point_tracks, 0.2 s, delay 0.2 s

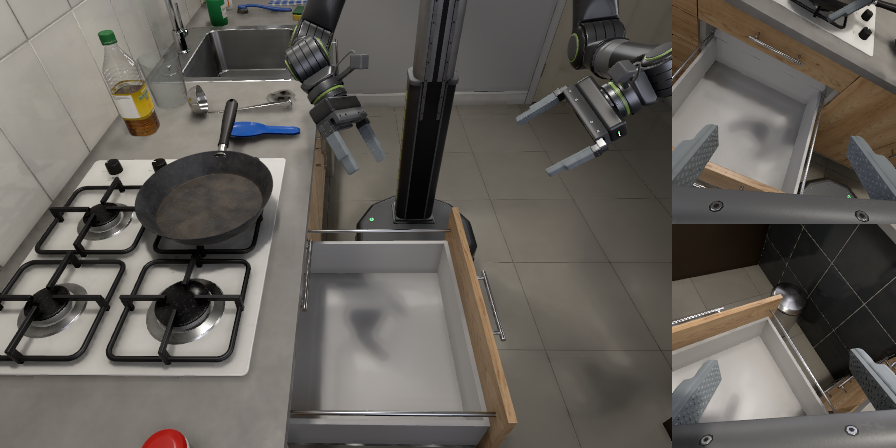R 54 -116 742, 50 86 2, -48 30 -82, 110. L 366 -146 739, -75 46 48, -23 -86 46, 110. Camera 1550, -3 -70 -71
0: (331.5, 101.6, 0.740)
1: (378.9, 153.3, 0.796)
2: (348.6, 165.8, 0.689)
10: (608.4, 102.6, 0.681)
11: (521.6, 115.7, 0.769)
12: (554.5, 171.0, 0.709)

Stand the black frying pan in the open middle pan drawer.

0: (323.5, 101.9, 0.750)
1: (366.1, 155.2, 0.789)
2: (342.6, 164.0, 0.717)
10: (609.8, 101.9, 0.680)
11: (523.1, 115.1, 0.769)
12: (554.6, 169.4, 0.705)
